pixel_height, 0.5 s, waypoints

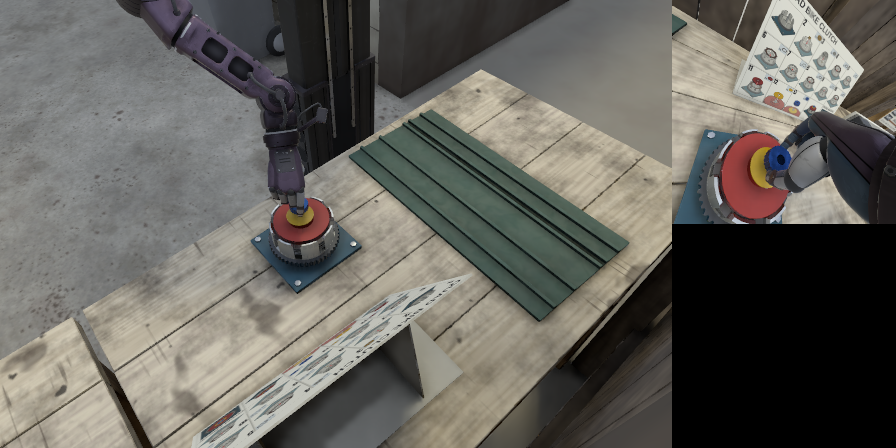R -106 657 579, 0 100 0, 12 0 -99, 18, tips 13 17 105, 13 59 105, 5 38 52, -9 35 47, -18 35 43. Base. Camera 792, -4 78 62, 100 5 0

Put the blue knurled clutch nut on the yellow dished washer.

R299206126500500500485t501516497i502484496m500500500r500500500l500500500 B500500500
